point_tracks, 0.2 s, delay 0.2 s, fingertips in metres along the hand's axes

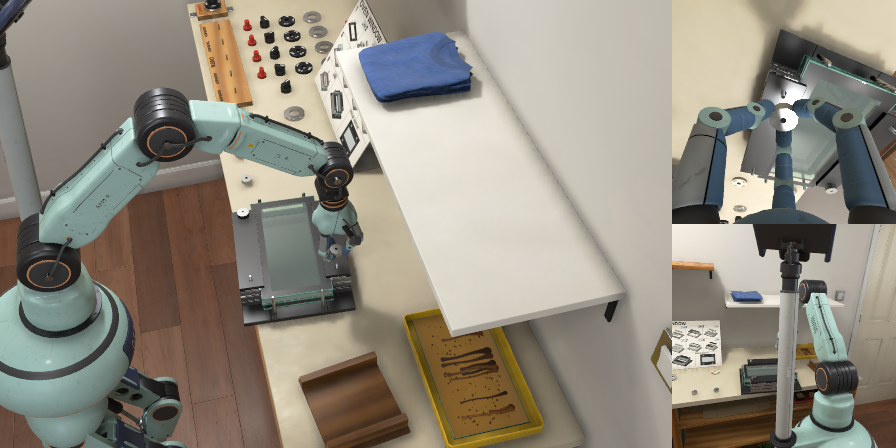R 0 56 1794, 3 68 73, -100 1 3, 22, tips 0 -19 146, 16 9 146, -17 9 146. Base. Camera 1491, -3 -68 -73
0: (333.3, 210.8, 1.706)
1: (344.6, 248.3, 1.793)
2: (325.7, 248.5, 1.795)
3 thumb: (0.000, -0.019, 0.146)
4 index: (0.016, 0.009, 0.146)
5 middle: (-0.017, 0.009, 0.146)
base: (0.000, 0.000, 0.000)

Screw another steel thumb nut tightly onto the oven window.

0: (333.8, 219.2, 1.727)
1: (341.7, 256.0, 1.814)
2: (329.6, 256.0, 1.815)
3 thumb: (0.000, 0.000, 0.135)
4 index: (-0.009, -0.005, 0.130)
5 middle: (0.008, -0.005, 0.130)
